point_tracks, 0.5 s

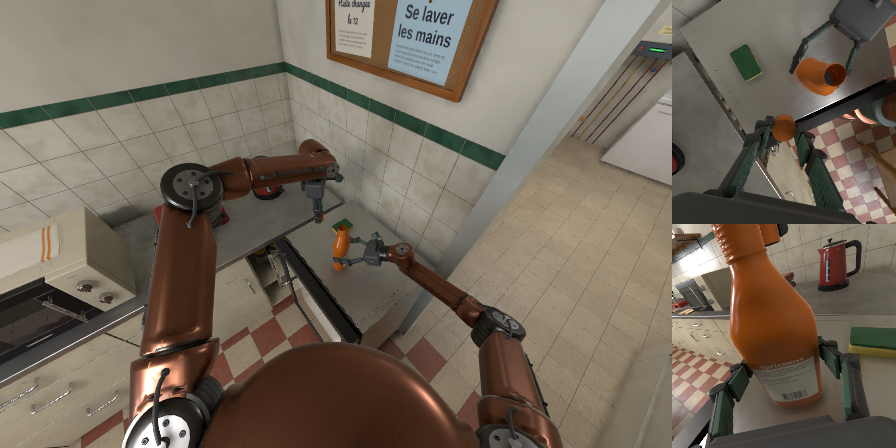R 23 112 974, -88 -2 47, 35 -70 63, 98. L -69 -38 889, 0 66 75, -7 75 -66, 38. Camera 902, 0 -67 -75
0: (366.4, 251.0, 0.917)
1: (335.5, 259.7, 0.937)
2: (344.6, 238.9, 1.011)
10: (315.6, 190.0, 0.799)
11: (316.7, 218.7, 0.870)
12: (318.5, 208.2, 0.908)

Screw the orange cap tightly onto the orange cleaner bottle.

0: (366.3, 251.0, 0.917)
1: (335.9, 258.7, 0.940)
2: (344.3, 239.6, 1.008)
10: (338.8, 186.0, 0.725)
11: (336.3, 216.7, 0.799)
12: (340.6, 207.6, 0.830)
